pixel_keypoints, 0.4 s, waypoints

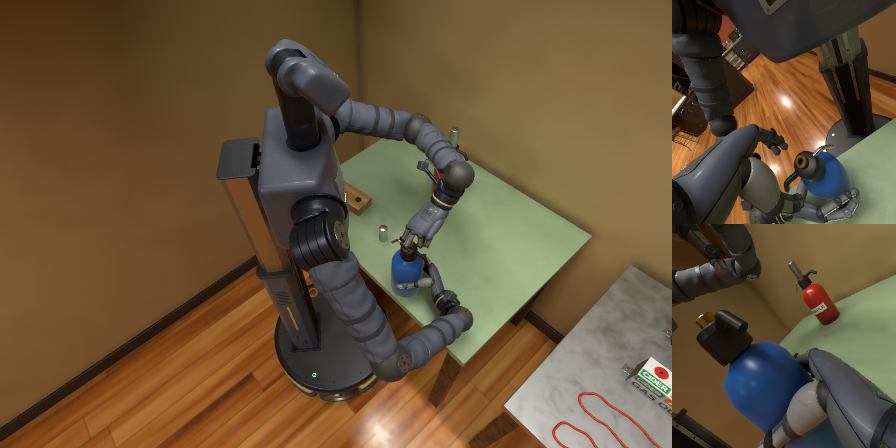R 223 144 1218, -87 -19 46, 41 -79 45, 96, tips 15 -16 121, 21 109 123, 4 105 125, -13 107 120, -28 103 103. L 228 44 1068, 10 60 79, 79 -53 30, 65, tips 15 -7 125, 24 -87 125, 6 -87 125, -10 -40 66, -21 -39 60. Base. Camera 1933, -9 -60 -79

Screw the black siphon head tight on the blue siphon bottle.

R605580501561589501573543501t500500499i500496501m500482500r500482501l500494504 L583482500590511499570534501t500500500i500500500m500499500r500500500l500500500 B500500500
